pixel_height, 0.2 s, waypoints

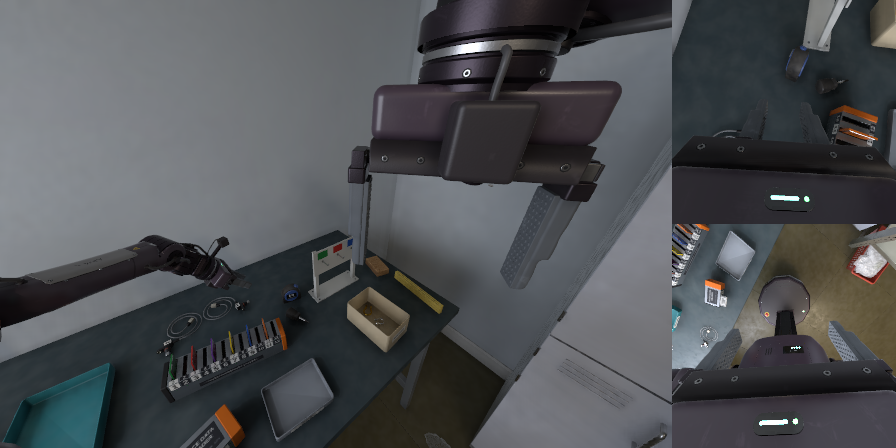R 80 113 149, 0 100 -1, 97 -1 -24, 110. L -307 529 567, 47 76 44, 69 0 -73, 40. Base. Camera 699, 0 48 88, 100 0 0

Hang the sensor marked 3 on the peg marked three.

R433256586500500500500 L237285139503494499500 B500500500
